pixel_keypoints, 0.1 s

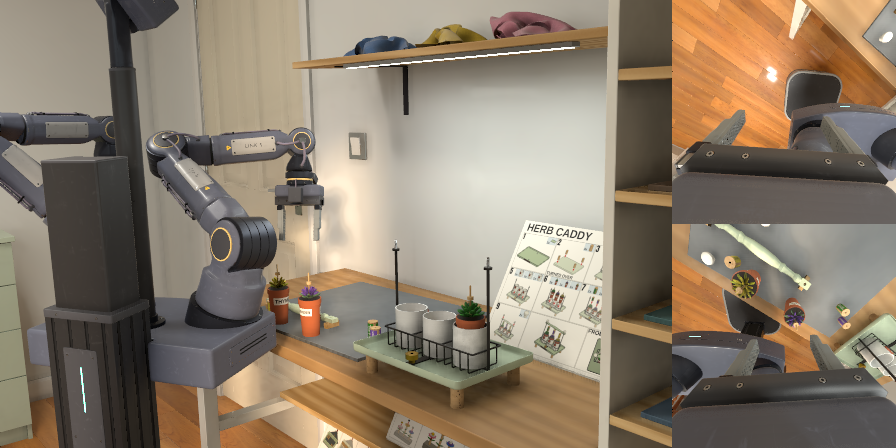R -88 28 1761, -1 100 -4, 97 0 -22, 74. L -562 -14 1859, 4 99 17, 92 3 -39, 110. Base. Camera 564, -4 -99 -17

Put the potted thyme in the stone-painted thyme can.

R450458526432530526467531525 L275420500 B500500500
